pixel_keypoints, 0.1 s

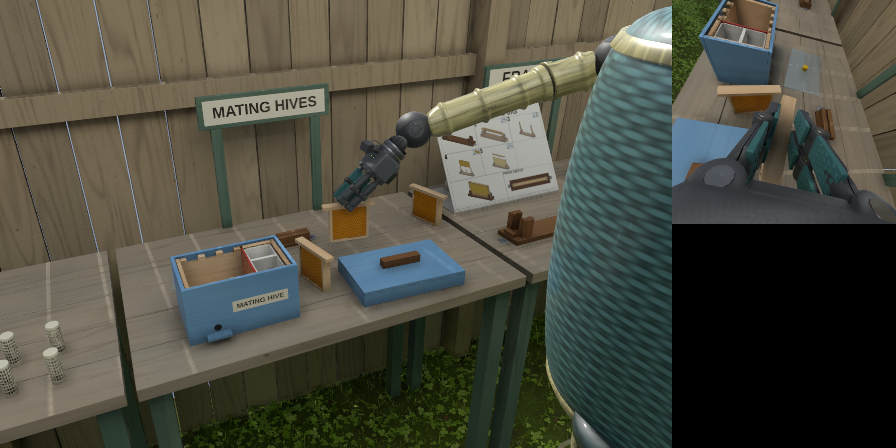R 26 -64 1303, -70 70 14, -25 -43 87, 21. Base. Camera 1553, -2 -90 -44

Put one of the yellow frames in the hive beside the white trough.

R540398477506453487503445483 B500500500
